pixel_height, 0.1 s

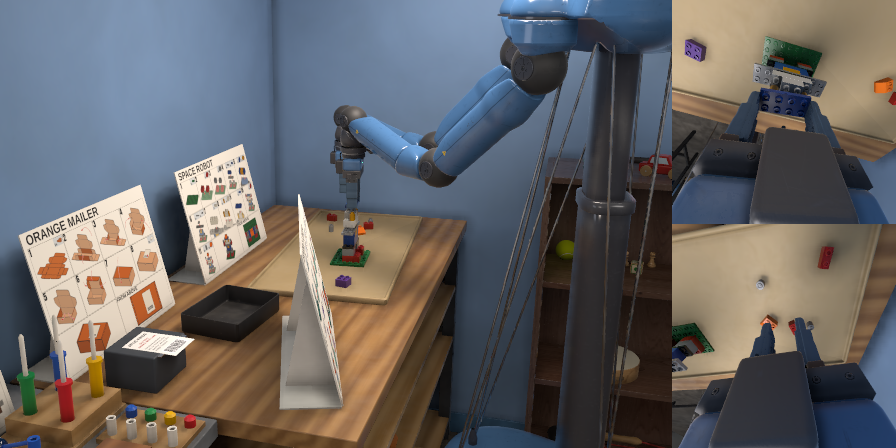R 31 562 2319, 0 100 0, 18 0 98, 30. L 49 524 2011, 1 100 -1, 13 1 99, 63. Base. Camera 706, 0 28 96, 100 0 0

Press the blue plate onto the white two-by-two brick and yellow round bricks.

R345186145 L351203171501506500490 B500500500
